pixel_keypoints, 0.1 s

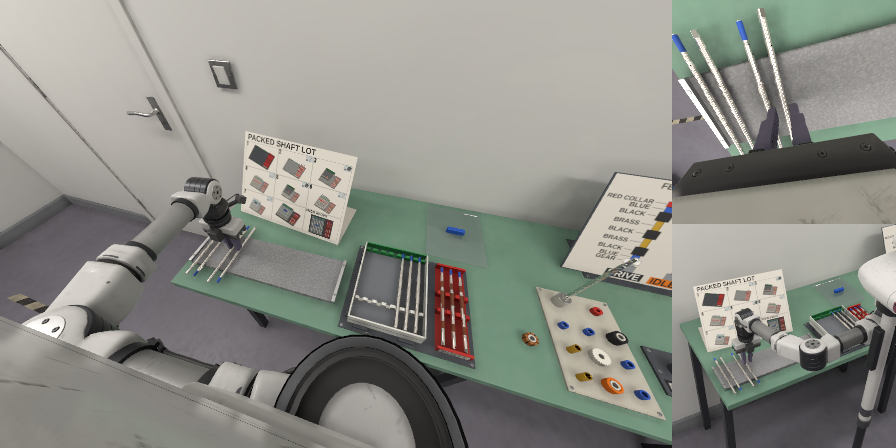R -324 68 715, -1 66 75, 96 21 -18, 17. Base. Head 16 49. Camera 1440, 0 -66 -75

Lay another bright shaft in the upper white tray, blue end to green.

R387499524395533521405537521 B500500500
